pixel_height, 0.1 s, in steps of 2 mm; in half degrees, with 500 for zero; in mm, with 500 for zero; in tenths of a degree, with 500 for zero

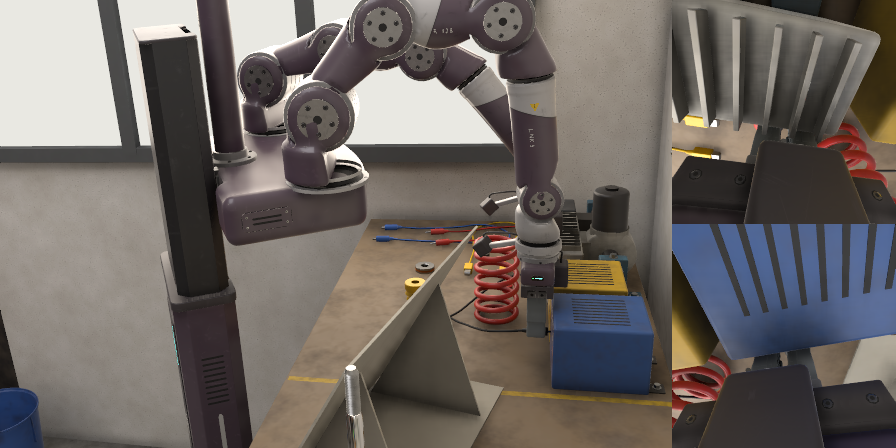R 284 611 1112, 0 100 0, -24 0 -97, 13. L 334 612 1331, -1 100 0, -24 0 -97, 13. Base. Camera 1450, -2 35 94, 100 7 0

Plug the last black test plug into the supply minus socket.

R543325419500500498487 L540269419499500498487
